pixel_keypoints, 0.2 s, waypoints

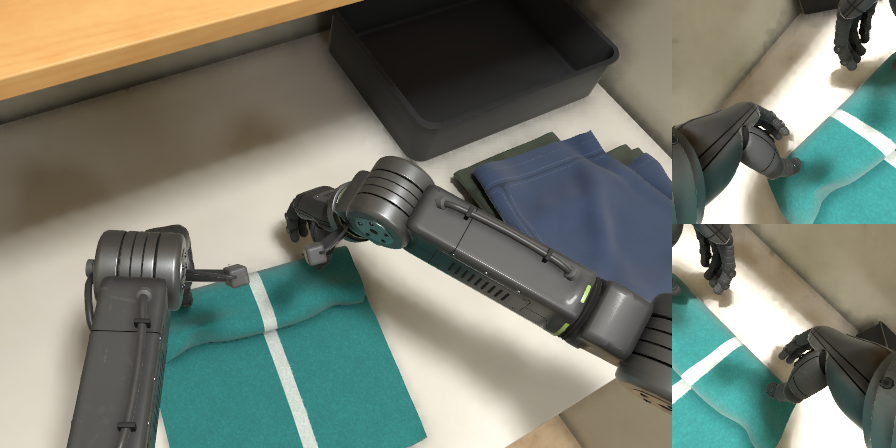R -33 30 787, -14 65 75, -53 -69 49, 37, tips 13 17 104, 18 65 105, 3 68 105, -11 68 102, -23 69 92. L -176 68 742, -1 60 80, 22 78 -59, 36, tips 13 -18 104, 18 -65 105, 3 -68 105, -10 -67 102, -23 -69 92. Base. Camera 737, 13 -53 -84

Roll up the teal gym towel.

R476440537483571522459523529t500495501i500501501m500500501r500500500 L330497541352627523349567531t500506501i500499501m500501501r500500500l500499500 B500500500
